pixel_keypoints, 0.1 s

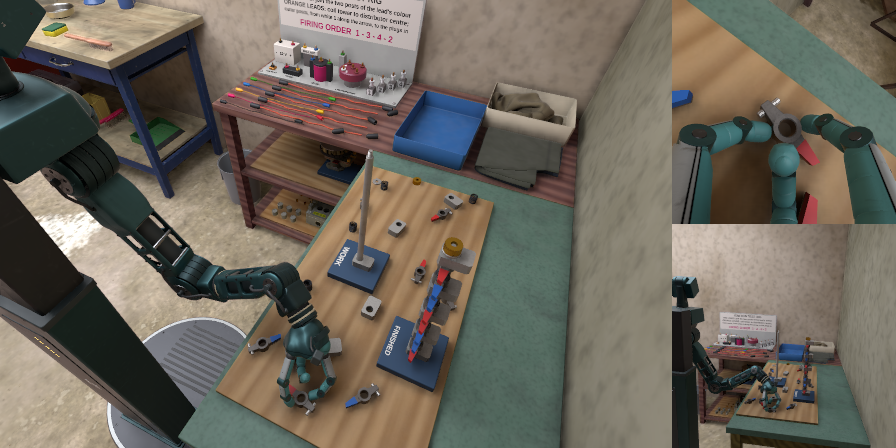R -72 357 791, -11 99 8, -97 -12 23, 32, tips 0 -23 144, 24 14 155, 19 -11 99. Base. Camera 842, 2 -68 -73

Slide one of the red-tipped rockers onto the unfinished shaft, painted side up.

R470669500475755501454747499t500500501i494497499m500500500
